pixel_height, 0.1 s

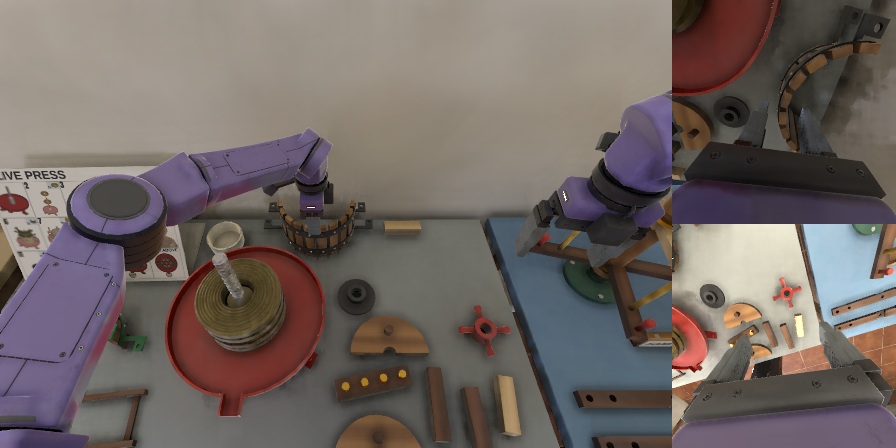R 328 398 263, 0 100 0, 98 0 -17, 94. L -51 608 485, 0 100 0, 0 0 100, 44. Base. Head 0 52. Camera 761, 0 79 62, 100 0 0

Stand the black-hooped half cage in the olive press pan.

R558249363 L314227123500500500500 B500500500 E500499
